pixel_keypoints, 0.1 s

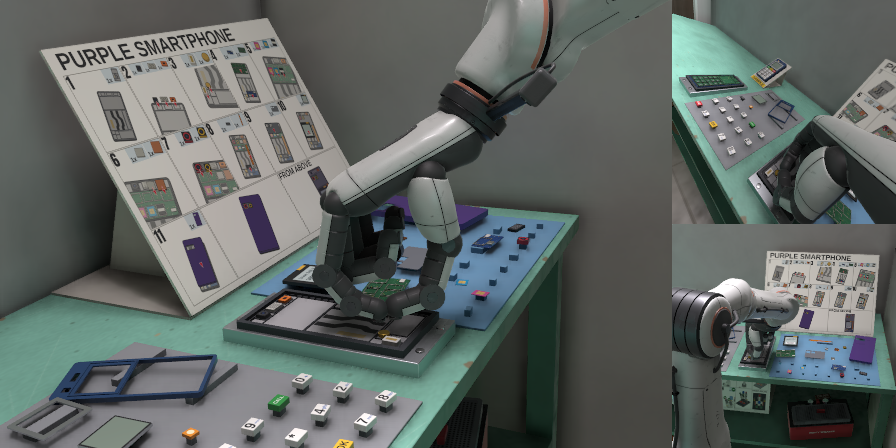R 45 88 733, 2 99 12, -100 2 5, 0, tips 24 57 154, 27 74 157, 9 62 96, -14 58 86, -30 57 77. Base. Camera 1098, -5 -95 -30

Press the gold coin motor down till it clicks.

R544462498557657498535658498t500502499i500498499m500499500r500500500l501500500 B500500500
